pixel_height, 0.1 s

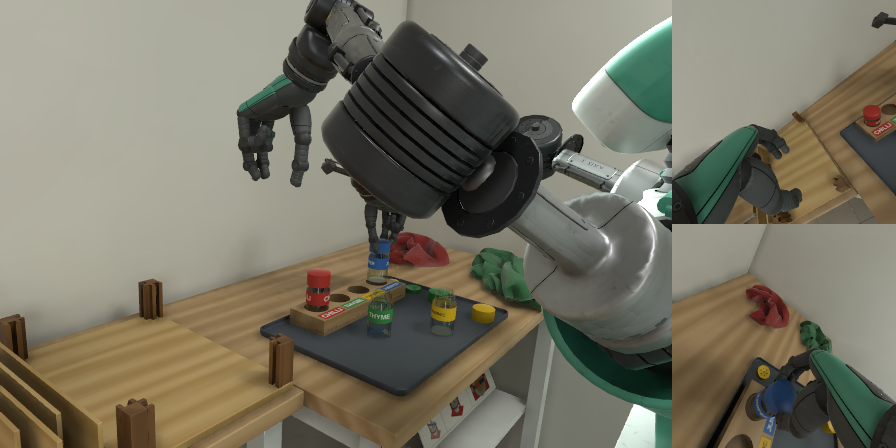R 116 323 1157, 1 100 -1, 67 0 74, 35, tips 4 20 123, 25 69 125, 6 71 125, -10 43 56, -22 42 51. L -74 111 729, 0 100 -1, 78 0 -62, 52, tips 15 -13 125, 24 -80 125, 6 -80 125, -10 -41 66, -21 -39 59. Base. Camera 449, 1 24 97, 100 -5 0

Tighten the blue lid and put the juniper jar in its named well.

R378246118500500500486t507528493i498488497m499486495r500500500l500500500 L276172338500500500501t500500500i500500500m500499500r500500500l501500500 B500500500
